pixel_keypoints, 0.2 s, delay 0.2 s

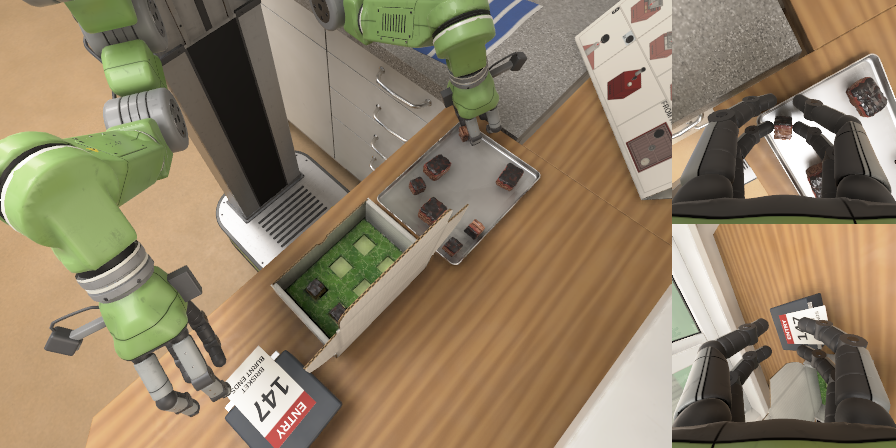R -149 176 437, 33 81 48, -35 -37 86, 32, tips 18 -24 146, 18 24 147, -18 24 147, -18 -24 147. L 274 -192 749, 40 32 86, 24 86 -44, 17, tips 18 17 146, 18 -16 146, -18 -20 147, -18 19 147. Base. Camera 652, -4 -42 -91

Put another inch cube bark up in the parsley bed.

R308617500369757495367705504t500500501i500500500m500500500r500500500 L613297522640371485639346489t500501500i500499500m500504499r500498500 B500500500
